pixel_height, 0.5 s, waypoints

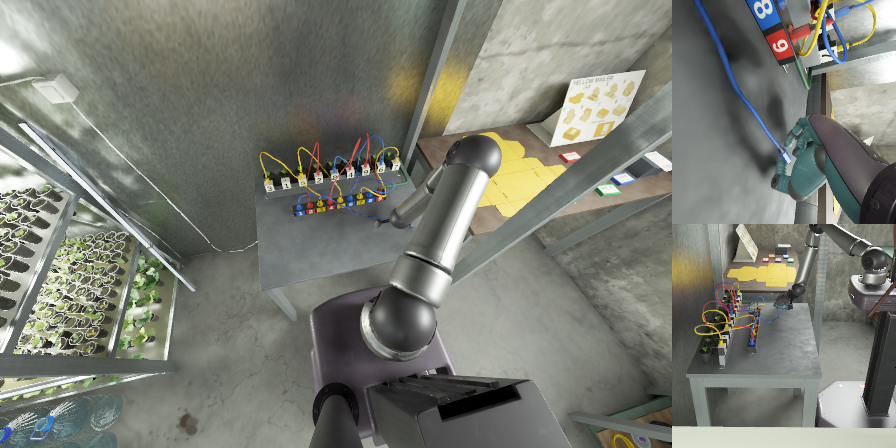R 331 856 552, 54 84 -3, 5 0 100, 12, tips 17 28 107, 17 66 108, 6 43 74, -10 40 66, -22 39 60. Base. Head -12 58. Camera 857, 0 85 53, 100 0 0

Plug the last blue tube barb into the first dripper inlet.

R410220000500500500493t501505500i501496499m500500500r500499500l500500500 B500500500
